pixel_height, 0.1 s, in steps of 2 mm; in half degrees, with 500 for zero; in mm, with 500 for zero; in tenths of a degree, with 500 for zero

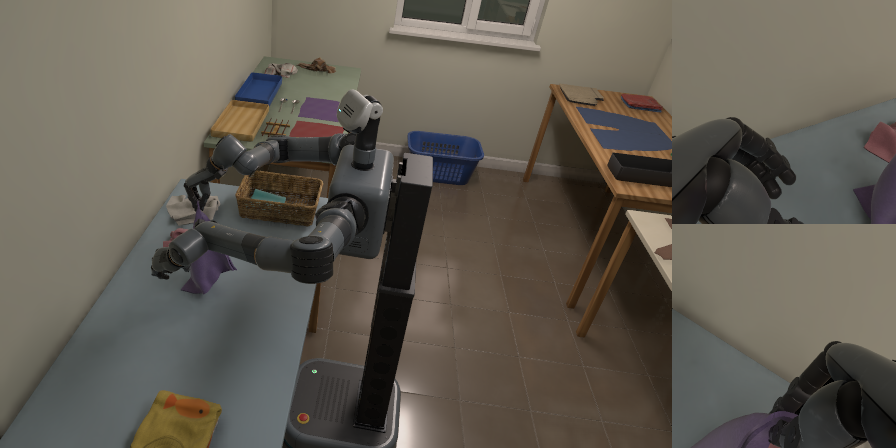R -344 962 1427, 5 100 -8, -99 6 16, 0, tips 17 41 123, 24 52 126, 6 43 122, -13 47 121. L -361 1020 1198, 18 86 48, 98 -11 -17, 31, tips 16 -22 124, 26 -72 126, 6 -68 125, -15 -73 122. Base. Camera 2098, 5 57 82, 100 -9 0

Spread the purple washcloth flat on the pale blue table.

R194200577501501508501t504527487i498479491m500496498r500500500 L176270530512499500510t500504500i500496499m500493501r499497499 B500500500
